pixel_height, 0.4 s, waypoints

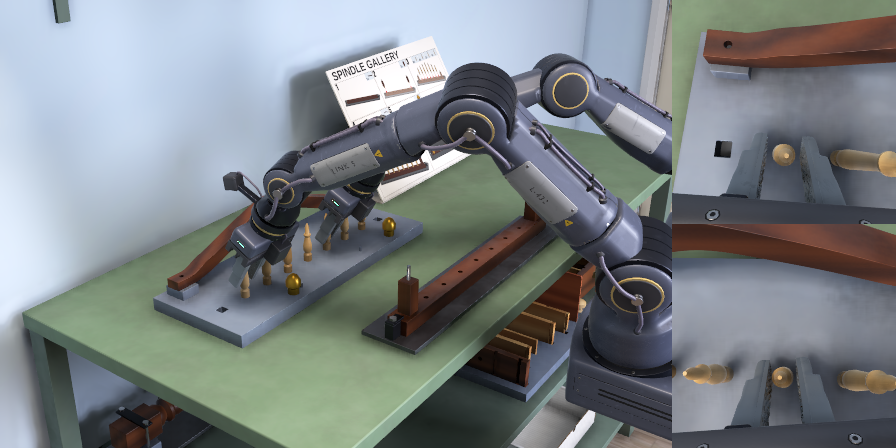R -24 670 1429, -43 87 26, 51 0 86, 19. L -158 662 1255, -40 87 30, 60 0 80, 26. Base. Camera 725, 0 42 91, 100 1 0

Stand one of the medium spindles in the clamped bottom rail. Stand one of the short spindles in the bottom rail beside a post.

R325231057500500500481 L242273065500500500474 B500500500
